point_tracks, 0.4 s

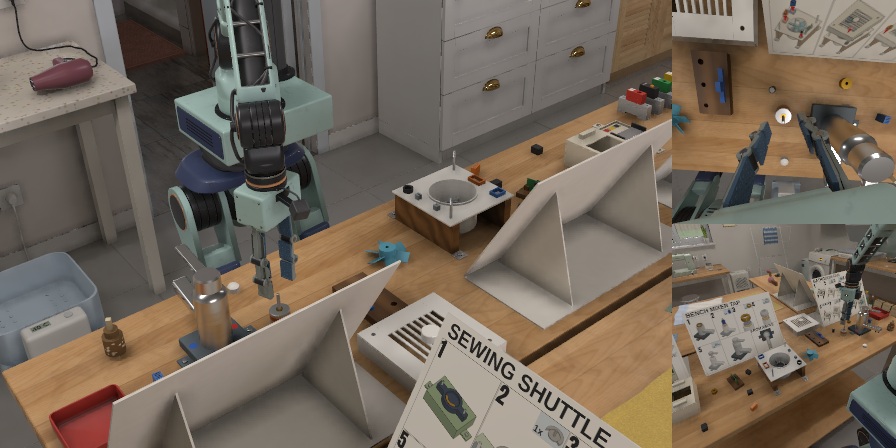R -98 87 1385, 5 84 54, -56 47 -68, 48. Base. Camera 921, -5 -84 -54
0: (269.1, 214.5, 1.320)
1: (287.9, 265.2, 1.408)
2: (262.9, 286.4, 1.361)
base: (0.000, 0.000, 0.000)

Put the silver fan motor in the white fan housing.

0: (269.3, 216.3, 1.326)
1: (288.1, 266.6, 1.415)
2: (263.0, 287.9, 1.368)
